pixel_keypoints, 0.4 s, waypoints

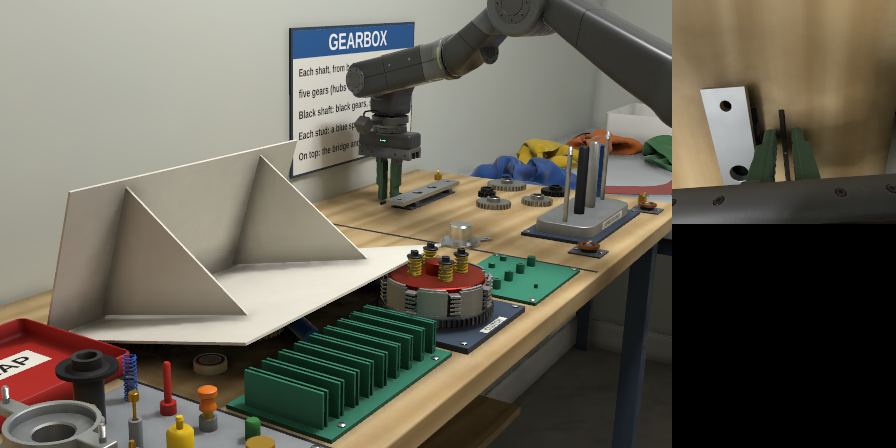R 101 -58 1718, -1 97 26, -84 -14 52, 15. Base. Camera 394, 1 -97 -26

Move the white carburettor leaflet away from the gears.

R551279472567376473539371485 B500500500
